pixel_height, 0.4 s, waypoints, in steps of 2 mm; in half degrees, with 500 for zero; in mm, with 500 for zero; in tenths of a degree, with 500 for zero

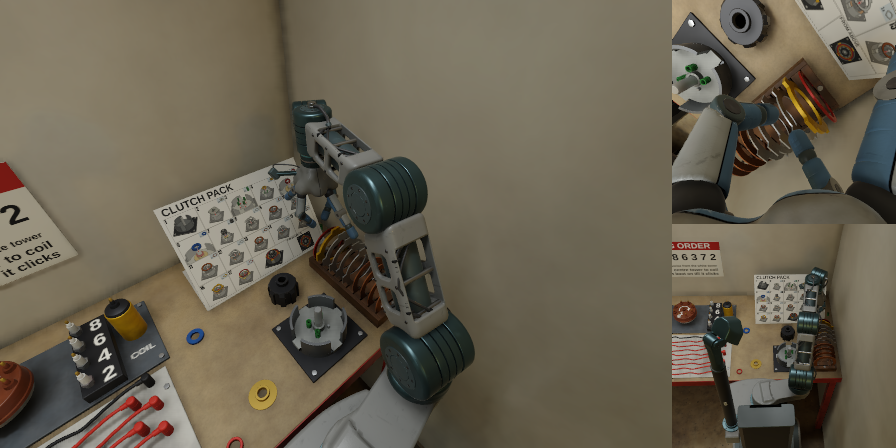R -46 490 608, 3 100 -4, 70 1 71, 22, tips 0 -21 157, 124 0 138, 0 21 157, -124 0 138. Base. Camera 1569, 0 64 77, 100 0 0

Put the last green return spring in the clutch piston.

R329212523504534502500t500500500m500500500r500500500 B500500500
